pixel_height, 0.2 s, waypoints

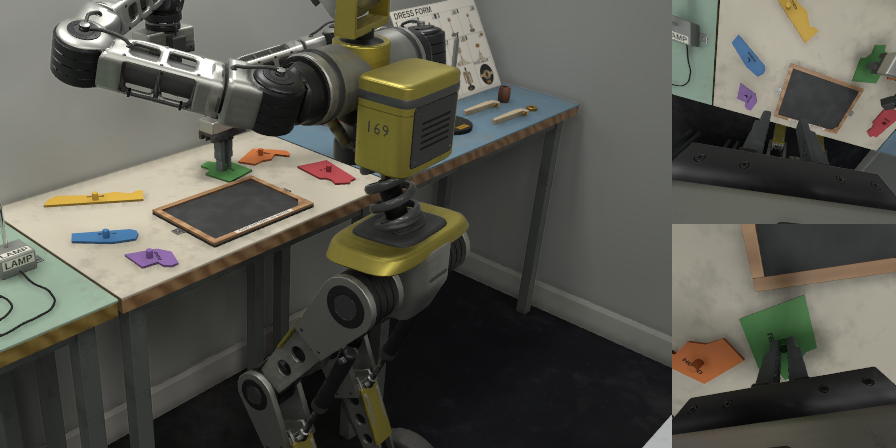R -232 744 1785, 0 100 1, -60 1 -80, 11. L -302 483 1502, 0 100 0, 62 0 79, 37. Base. Camera 767, 2 45 89, 100 -4 0

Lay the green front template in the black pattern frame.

R224152057499500501489 L153107246500500500500 B499500500
